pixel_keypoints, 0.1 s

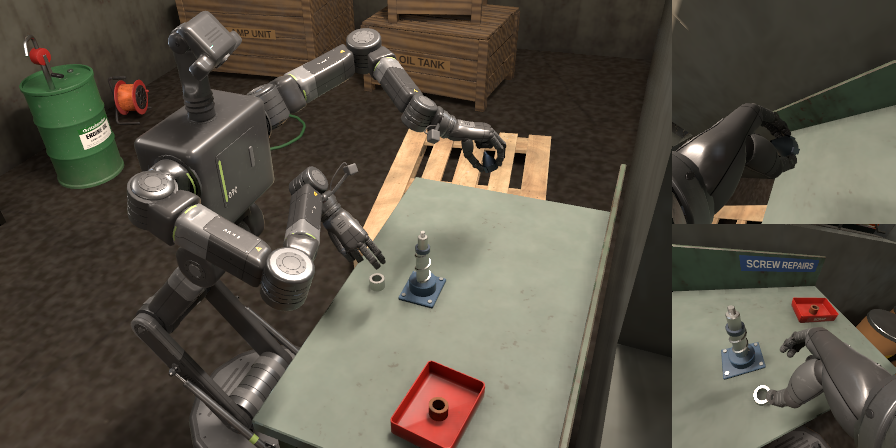R 84 69 1467, 47 59 66, 42 50 -75, 65, tips 15 7 125, 24 86 125, 6 86 126, -10 40 66, -21 39 59. L 385 -151 1530, 47 76 45, -88 36 31, 28, tips 15 -25 124, 23 -68 125, 6 -68 126, -10 -43 56, -22 -42 51. Base. Camera 1072, -8 -80 -59

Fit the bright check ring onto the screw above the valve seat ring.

R512492520522521522543548523t500499500i500500500m500500500r500500500l501500500 L634349500645412498658404501t502478494i499511497m500510496r500501500l501500500
